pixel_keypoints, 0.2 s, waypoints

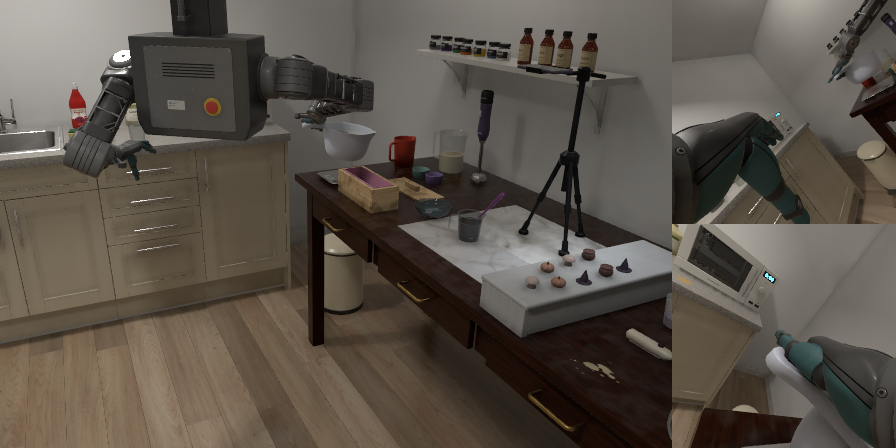R -88 -365 2370, -3 74 68, -2 -68 73, 0, tips 64 98 77, 23 47 57, 5 45 55, -11 37 73. L -674 -212 2019, 19 48 86, -34 85 -40, 96, tips 15 12 123, 21 -106 124, 4 -106 125, -13 -107 122. Base. Camera 1576, 1 -93 -38

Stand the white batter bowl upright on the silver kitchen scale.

R478337502480376501479372501t501498503i500502498m500502499r500500496 L292379500 B500500500
